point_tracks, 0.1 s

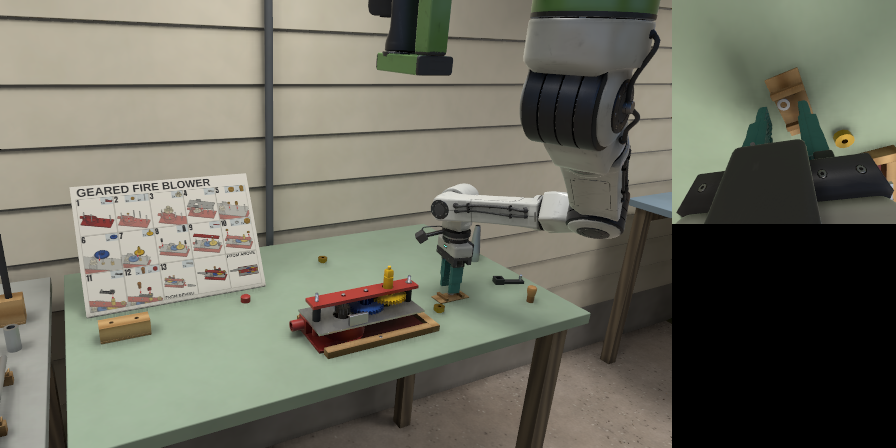R 290 155 1330, -4 94 33, 26 33 -91, 34. Base. Camera 609, 4 -94 -33
0: (454.2, 239.8, 1.290)
1: (444.3, 279.1, 1.354)
2: (453.9, 288.3, 1.306)
base: (0.000, 0.000, 0.000)

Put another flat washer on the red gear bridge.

0: (453.8, 243.3, 1.293)
1: (444.0, 282.4, 1.358)
2: (453.3, 291.7, 1.309)
